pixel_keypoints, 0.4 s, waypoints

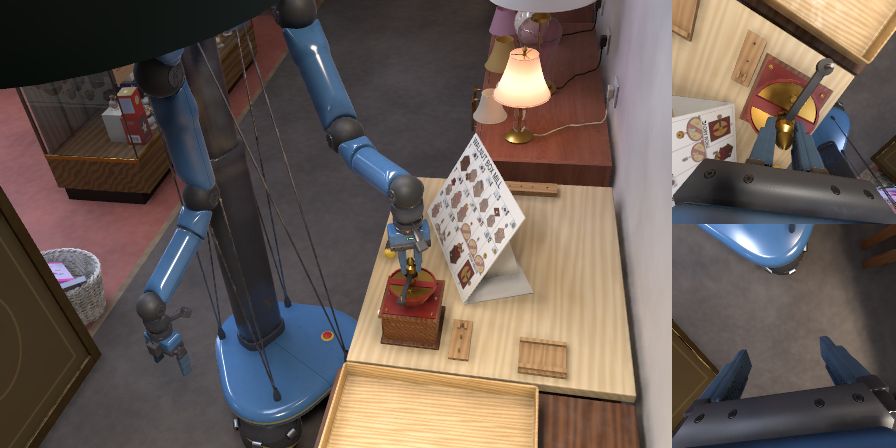R -456 388 1880, 10 79 61, 85 26 -47, 94. L 181 102 1633, 11 78 61, -99 13 2, 25. Base. Camera 2111, -10 -78 -61

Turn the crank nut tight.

L571507502569563504577565500 B500500500
